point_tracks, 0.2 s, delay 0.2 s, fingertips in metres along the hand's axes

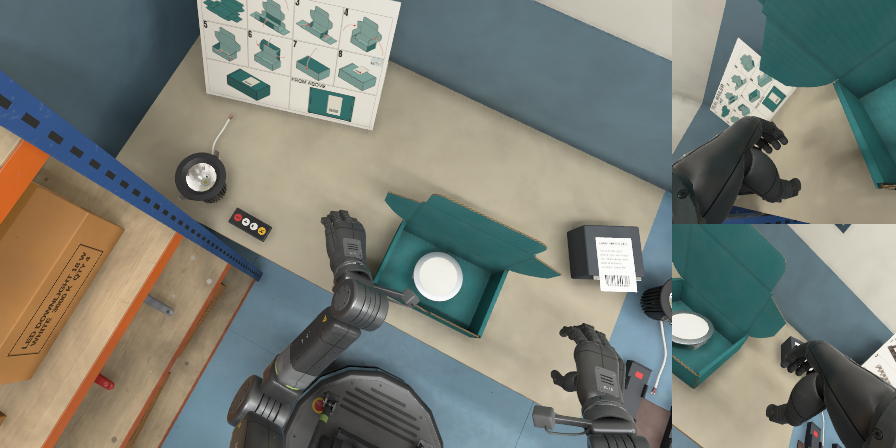R 405 233 791, 3 10 99, 32 -94 8, 59, tips 15 9 125, 21 84 125, 4 84 125, -12 85 122, -27 87 109. L 7 39 905, -30 5 95, -14 99 -10, 55, tips 15 -12 124, 21 -82 125, 4 -82 125, -13 -82 121, -28 -85 109. Base. Camera 1762, 1 -22 -97
0: (599.3, 369.3, 0.672)
1: (555.5, 375.2, 0.788)
2: (567.8, 332.2, 0.794)
3 thumb: (0.015, 0.009, 0.125)
4 index: (0.021, 0.084, 0.125)
5 middle: (0.004, 0.084, 0.125)
6 ring: (-0.012, 0.085, 0.122)
7 little: (-0.027, 0.087, 0.109)
10: (359.4, 241.1, 0.791)
11: (336.1, 260.1, 0.901)
12: (341.0, 223.9, 0.909)
13 thumb: (0.015, -0.012, 0.124)
14 index: (0.021, -0.082, 0.125)
15 middle: (0.004, -0.082, 0.125)
16 ring: (-0.013, -0.082, 0.121)
17 little: (-0.028, -0.085, 0.109)
base: (0.000, 0.000, 0.000)

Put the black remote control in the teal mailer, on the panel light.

0: (599.1, 369.1, 0.672)
1: (555.3, 375.3, 0.788)
2: (567.7, 332.0, 0.795)
6 ring: (-0.012, 0.084, 0.122)
10: (308.2, 218.5, 0.822)
11: (291.5, 241.8, 0.930)
12: (300.5, 207.6, 0.943)
15 middle: (0.004, -0.081, 0.125)
16 ring: (-0.013, -0.083, 0.121)
